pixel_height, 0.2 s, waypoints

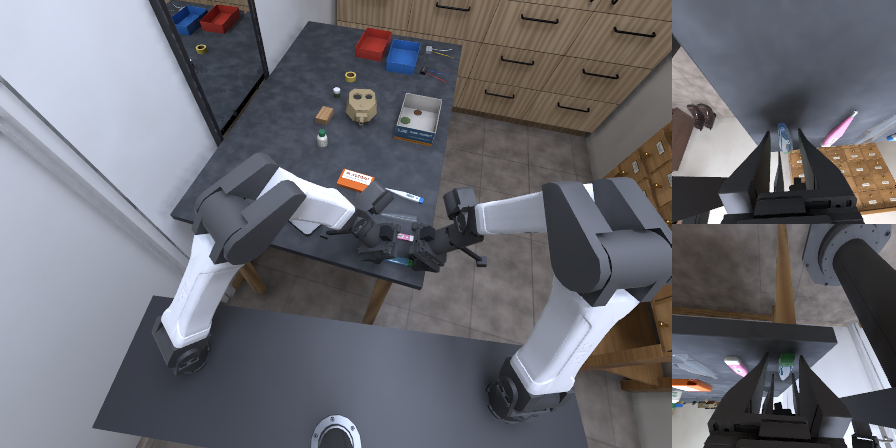R 215 715 313, -59 80 8, -24 -8 -97, 41. L 111 717 332, 60 79 -11, 23 -3 97, 37. Camera 731, 0 86 51, 100 0 0

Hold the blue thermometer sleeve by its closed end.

R416261014500500500477 L376256014497500502477
